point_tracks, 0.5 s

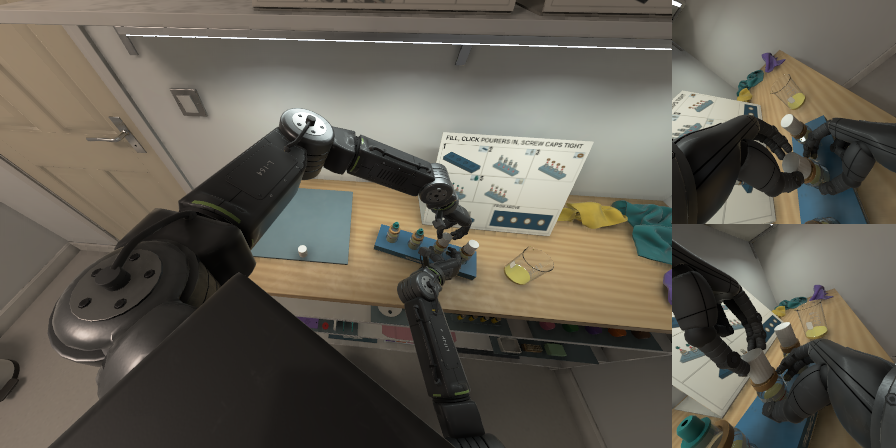R 309 79 657, 15 -42 90, 99 13 -10, 36, tips 14 13 105, 20 62 105, 5 61 105, -8 36 47, -18 35 43. L 311 30 622, 0 61 79, -100 0 0, 26, tips 16 -19 104, 20 -58 105, 6 -57 105, -9 -36 47, -18 -35 43. Base. Head 36 52. Camera 1480, 0 -61 -79
0: (453.8, 275.5, 0.549)
1: (430.5, 248.5, 0.660)
2: (450.4, 251.2, 0.654)
3: (0.014, 0.013, 0.105)
4: (0.020, 0.062, 0.105)
5: (0.005, 0.061, 0.105)
6: (-0.008, 0.036, 0.047)
7: (-0.018, 0.035, 0.043)
10: (467.0, 204.7, 0.527)
11: (438.5, 233.9, 0.622)
12: (455.1, 233.9, 0.622)
13: (0.016, -0.019, 0.104)
14: (0.020, -0.058, 0.105)
15: (0.006, -0.057, 0.105)
16: (-0.009, -0.036, 0.047)
17: (-0.018, -0.035, 0.043)
base: (0.000, 0.000, 0.000)
head: (0.626, 0.910)

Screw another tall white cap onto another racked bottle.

0: (447.7, 294.2, 0.498)
1: (417.8, 261.6, 0.608)
2: (443.6, 263.4, 0.605)
3: (0.013, 0.009, 0.104)
4: (0.020, 0.069, 0.105)
5: (0.005, 0.070, 0.105)
6: (-0.008, 0.034, 0.053)
7: (-0.017, 0.033, 0.049)
10: (484.9, 168.5, 0.442)
11: (445.7, 208.7, 0.537)
12: (471.1, 208.8, 0.537)
13: (0.013, -0.013, 0.105)
14: (0.020, -0.066, 0.105)
15: (0.006, -0.067, 0.105)
16: (-0.009, -0.033, 0.055)
17: (-0.017, -0.032, 0.047)
